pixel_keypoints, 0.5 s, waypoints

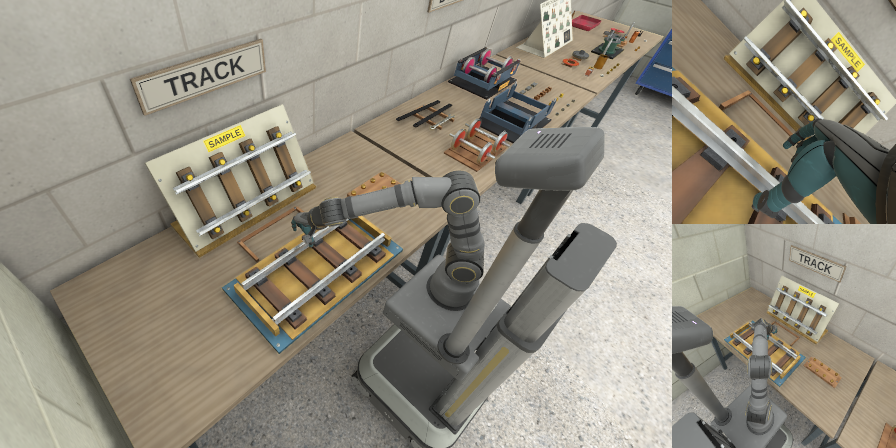R -103 36 1149, -8 66 74, -67 -59 45, 46, tips 13 -2 104, 12 77 105, 5 36 63. Base. Camera 969, 4 -67 -74

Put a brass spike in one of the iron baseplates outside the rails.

R476440567479484570470476554t501519487i501487486m500500501 B500500500
